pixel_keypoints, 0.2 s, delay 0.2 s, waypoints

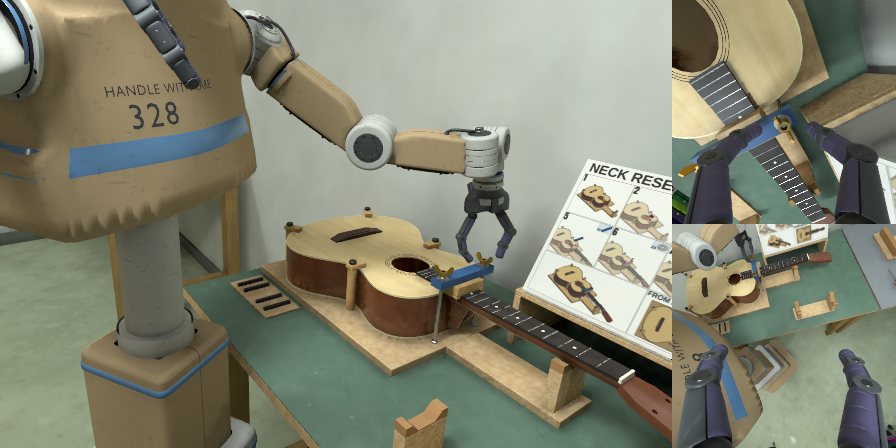R -152 -162 488, 44 69 57, 34 46 -82, 126, tips 0 -74 146, 0 74 147. L 313 63 1064, 6 94 34, 98 -11 14, 51, tips 0 34 146, 0 -33 147. Base. Camera 612, 4 -94 -35

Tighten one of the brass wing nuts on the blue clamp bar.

R255102499 L650462500661540499633546500t500494500i500506500 B500500500
